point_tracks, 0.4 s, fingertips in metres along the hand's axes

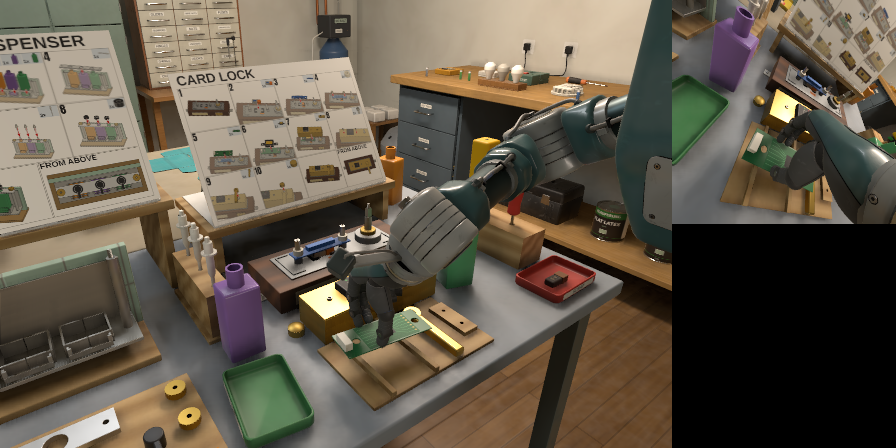R 50 146 663, 1 90 43, -41 -39 83, 37, tips 13 19 124, 24 69 125, 6 73 125, -10 42 56, -22 42 51. Camera 1288, -1 -90 -44
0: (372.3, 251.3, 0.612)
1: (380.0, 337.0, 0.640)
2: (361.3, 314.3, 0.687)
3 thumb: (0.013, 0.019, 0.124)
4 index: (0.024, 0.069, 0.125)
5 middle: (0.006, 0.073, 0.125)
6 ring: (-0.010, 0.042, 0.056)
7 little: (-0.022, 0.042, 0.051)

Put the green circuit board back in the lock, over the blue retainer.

0: (346.0, 206.3, 0.668)
1: (352.0, 284.1, 0.703)
2: (339.5, 271.1, 0.737)
3 thumb: (0.016, 0.042, 0.119)
4 index: (0.023, 0.059, 0.123)
5 middle: (0.006, 0.061, 0.121)
6 ring: (-0.011, 0.042, 0.056)
7 little: (-0.021, 0.042, 0.051)
